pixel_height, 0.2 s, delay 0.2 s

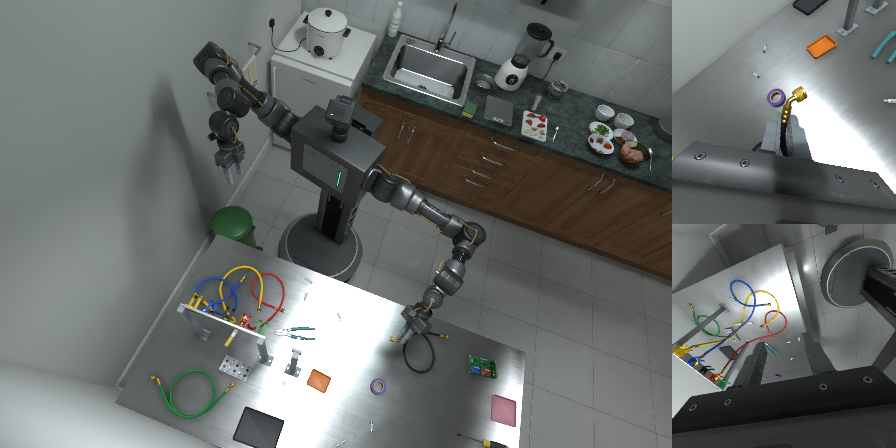R -233 1119 806, 10 95 -29, 43 22 88, 50. L 423 1373 294, -42 70 -58, -42 42 80, 10. Base. Camera 1575, 11 87 49, 99 -12 0

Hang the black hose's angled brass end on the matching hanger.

R234175456 L417339293457539508490 B500500500
